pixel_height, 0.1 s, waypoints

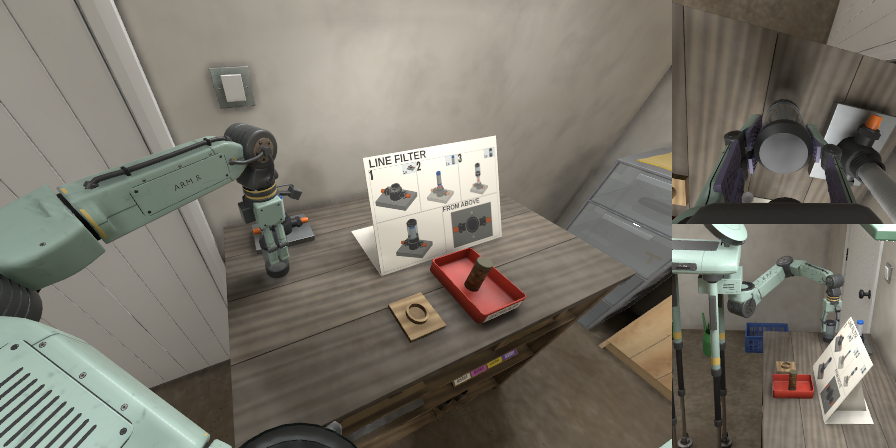R -150 410 419, 0 100 0, -56 0 83, 54. Base. Head -21 39. Camera 509, 0 63 78, 100 0 0

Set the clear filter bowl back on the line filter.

R269219164499502500491 B500500500 E501500
